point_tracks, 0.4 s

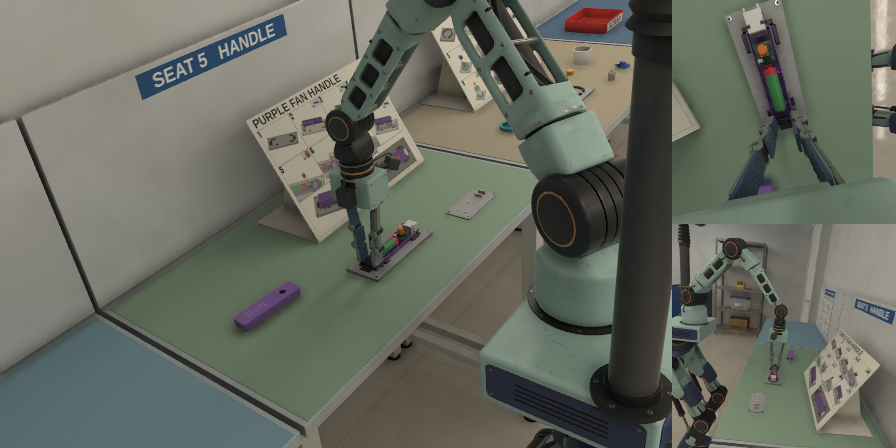R 65 56 1345, 14 85 51, 76 24 -61, 24. Base. Camera 785, -14 -85 -51
0: (360.4, 198.9, 1.284)
1: (359.3, 248.6, 1.358)
2: (377.0, 254.5, 1.331)
base: (0.000, 0.000, 0.000)

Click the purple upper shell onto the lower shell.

0: (354.3, 191.0, 1.270)
1: (347.3, 239.6, 1.354)
2: (377.9, 249.6, 1.308)
